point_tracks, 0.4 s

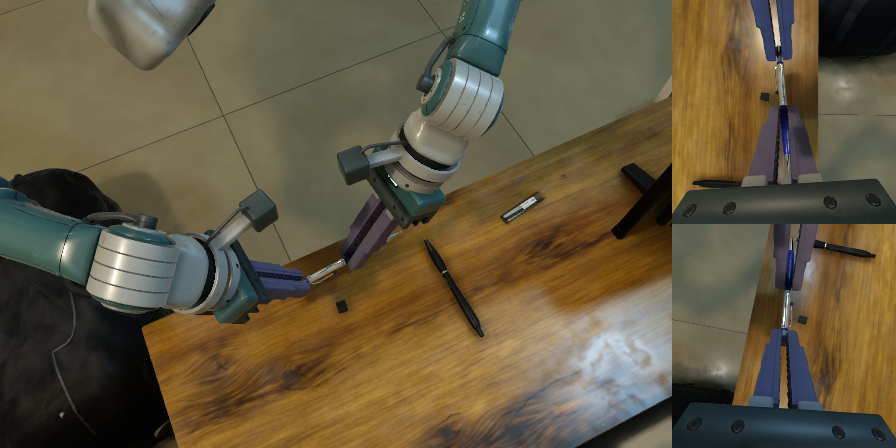R -46 66 642, 48 14 87, 51 76 -41, 6. L 21 33 663, -39 62 68, -51 -76 41, 9. Camera 671, -4 -45 -89
0: (224.2, 275.5, 0.538)
1: (288.5, 273.2, 0.647)
2: (299.6, 291.7, 0.636)
10: (402.6, 181.7, 0.581)
11: (346.7, 242.3, 0.668)
12: (359.7, 261.8, 0.657)

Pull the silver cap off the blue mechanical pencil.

0: (204.4, 286.0, 0.532)
1: (273.8, 283.9, 0.640)
2: (282.3, 298.6, 0.632)
10: (402.5, 181.7, 0.581)
11: (348.8, 245.3, 0.667)
12: (357.8, 258.9, 0.658)
